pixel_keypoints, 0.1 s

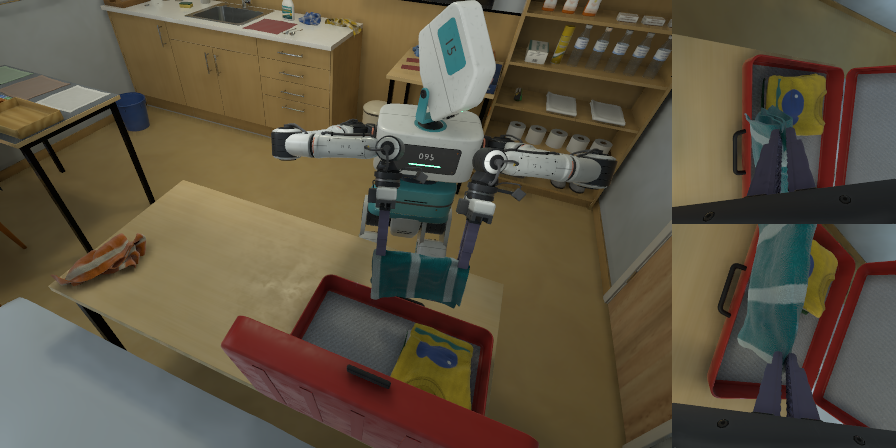R 117 67 951, -7 98 19, -13 18 -97, 7. L 321 98 928, -17 96 21, -14 19 -97, 8. Base. Camera 968, 3 -73 -69

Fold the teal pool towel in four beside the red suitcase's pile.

R548469500544535496544538504 L637488500626557504624555496 B500500452
